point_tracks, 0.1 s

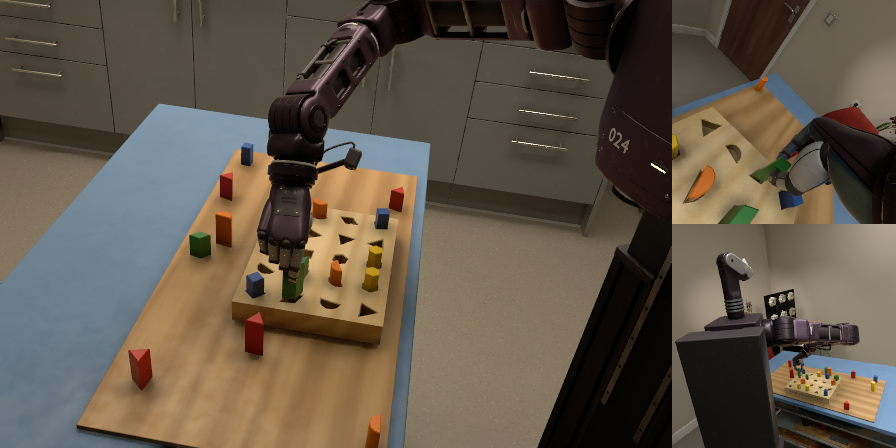R -57 63 913, -8 82 57, -7 57 -82, 5, tips 12 26 104, 13 50 105, 6 38 53, -9 36 47, -18 35 42. Base. Camera 675, 8 -81 -58
0: (296.5, 194.7, 0.844)
1: (293.7, 264.0, 0.923)
2: (291.4, 275.9, 0.902)
3: (0.012, 0.026, 0.104)
4: (0.013, 0.050, 0.105)
5: (0.006, 0.038, 0.053)
6: (-0.009, 0.036, 0.047)
7: (-0.018, 0.035, 0.042)
base: (0.000, 0.000, 0.000)

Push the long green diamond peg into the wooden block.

0: (296.3, 198.0, 0.847)
1: (293.3, 268.0, 0.924)
2: (291.4, 277.4, 0.907)
3: (0.014, 0.038, 0.101)
4: (0.015, 0.038, 0.101)
6: (-0.009, 0.035, 0.048)
